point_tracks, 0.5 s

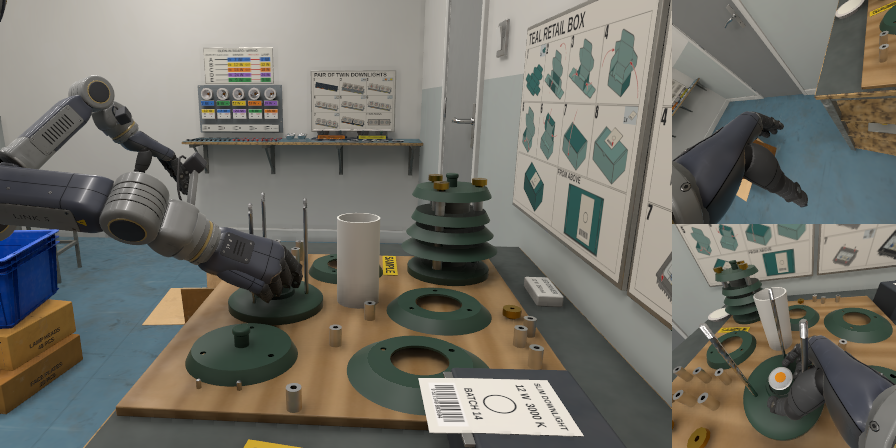R -93 85 757, 16 53 83, 97 5 -23, 34, tips 15 12 124, 16 78 125, 6 45 70, -10 41 60, -22 40 55. L -384 -69 1098, 0 97 24, -79 15 -60, 96, tips 15 12 123, 21 -106 124, 4 -106 125, -13 -107 122, -28 -104 102. Base. Camera 321, 0 -97 -25
0: (248.5, 239.1, 0.657)
1: (256.3, 277.9, 0.763)
2: (290.2, 280.8, 0.750)
3: (0.015, 0.012, 0.124)
4: (0.016, 0.078, 0.125)
5: (0.006, 0.045, 0.070)
6: (-0.010, 0.041, 0.060)
7: (-0.022, 0.040, 0.055)
10: (154.6, 136.0, 1.069)
11: (132.1, 194.7, 1.063)
12: (185.0, 188.6, 1.133)
13: (0.015, 0.012, 0.123)
14: (0.021, -0.106, 0.124)
15: (0.004, -0.106, 0.125)
16: (-0.013, -0.107, 0.122)
17: (-0.028, -0.104, 0.102)
base: (0.000, 0.000, 0.000)

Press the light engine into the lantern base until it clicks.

0: (248.1, 230.6, 0.654)
1: (256.9, 270.7, 0.760)
2: (288.8, 273.3, 0.748)
3: (0.015, 0.015, 0.124)
5: (0.006, 0.044, 0.073)
6: (-0.010, 0.040, 0.066)
7: (-0.021, 0.039, 0.059)
10: (154.5, 136.0, 1.069)
11: (132.1, 194.7, 1.063)
12: (185.0, 188.6, 1.133)
